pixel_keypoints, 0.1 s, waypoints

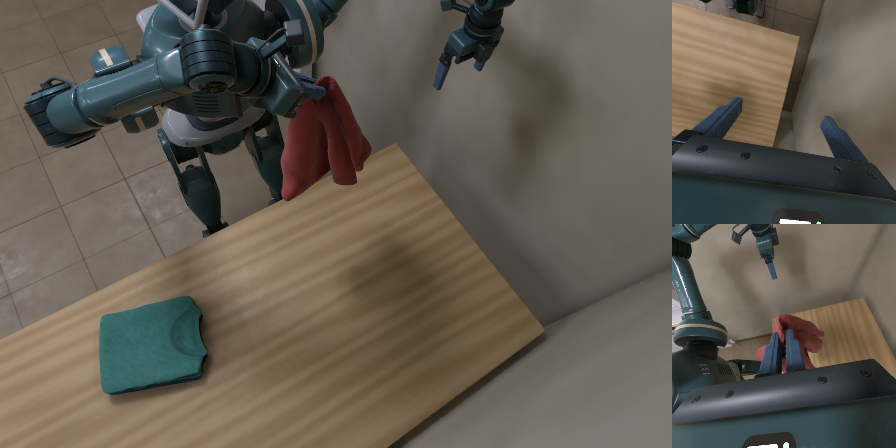R -35 -216 730, 58 -8 81, 54 78 -32, 7. L 277 -338 1028, -8 43 90, 84 -45 29, 110. Base. Camera 2010, 8 -43 -90

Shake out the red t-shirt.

R424277501473289501482306501 B500500500
